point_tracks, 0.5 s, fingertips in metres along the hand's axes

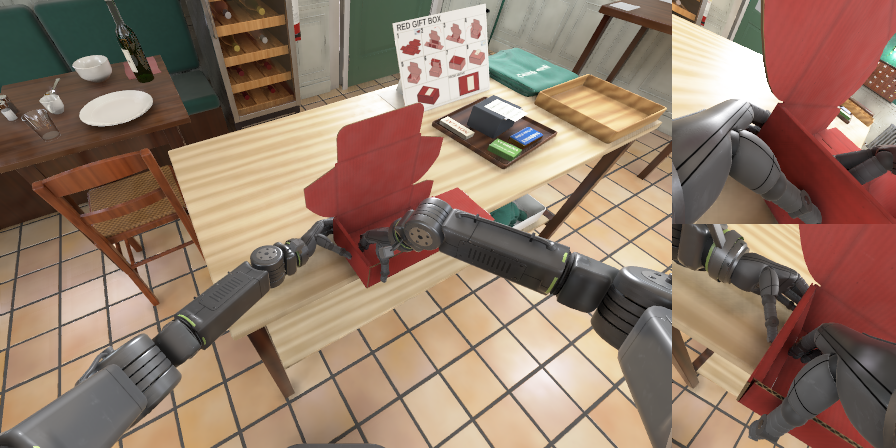R 78 88 697, -13 80 59, -50 -56 65, 81, tips 13 -8 103, 11 87 104, 2 90 105, -11 90 102, -23 87 86. L 26 29 746, 96 13 24, 5 77 -64, 81, tips 12 15 101, 18 -89 104, 3 -90 105, -11 -90 102, -24 -88 86. Base. Head 0 50. Camera 1417, 0 -64 -77
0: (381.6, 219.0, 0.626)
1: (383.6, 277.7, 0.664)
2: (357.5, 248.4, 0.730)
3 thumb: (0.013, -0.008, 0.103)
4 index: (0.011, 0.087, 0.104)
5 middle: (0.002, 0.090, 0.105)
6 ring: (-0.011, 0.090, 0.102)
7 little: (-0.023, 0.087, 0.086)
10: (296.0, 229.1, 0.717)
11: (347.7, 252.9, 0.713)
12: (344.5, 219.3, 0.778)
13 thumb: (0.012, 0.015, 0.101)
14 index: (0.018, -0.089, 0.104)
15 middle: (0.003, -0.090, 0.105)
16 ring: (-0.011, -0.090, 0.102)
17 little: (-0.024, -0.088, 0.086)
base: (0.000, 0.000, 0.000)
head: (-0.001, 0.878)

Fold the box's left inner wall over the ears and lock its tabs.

0: (376.3, 222.7, 0.628)
1: (377.7, 279.2, 0.669)
2: (354.6, 254.8, 0.725)
3 thumb: (0.014, -0.006, 0.104)
4 index: (0.027, 0.064, 0.108)
5 middle: (0.003, 0.090, 0.105)
7 little: (-0.023, 0.088, 0.086)
10: (299.9, 228.5, 0.718)
11: (351.9, 250.0, 0.718)
12: (347.3, 218.1, 0.780)
13 thumb: (0.021, -0.018, 0.107)
14 index: (0.018, -0.091, 0.103)
17 little: (-0.024, -0.087, 0.086)
